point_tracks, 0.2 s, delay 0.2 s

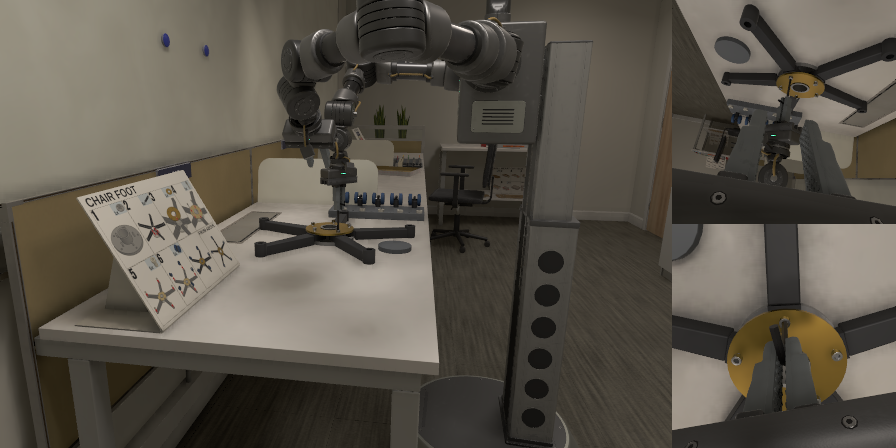R 9 -57 1516, 0 97 24, -82 14 -56, 5. L -41 -149 1137, 17 52 83, -97 -5 23, 30. Base. Camera 429, 0 -97 -24
0: (337.9, 167.3, 1.487)
1: (341.1, 204.6, 1.523)
2: (334.6, 205.6, 1.509)
10: (306.7, 125.3, 1.036)
11: (307.7, 160.2, 1.142)
12: (327.8, 160.7, 1.131)
base: (0.000, 0.000, 0.000)

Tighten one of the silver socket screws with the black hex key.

0: (337.1, 167.7, 1.487)
1: (339.7, 205.8, 1.512)
2: (333.9, 205.3, 1.520)
10: (306.9, 125.2, 1.037)
11: (307.8, 160.1, 1.143)
12: (327.9, 160.6, 1.131)
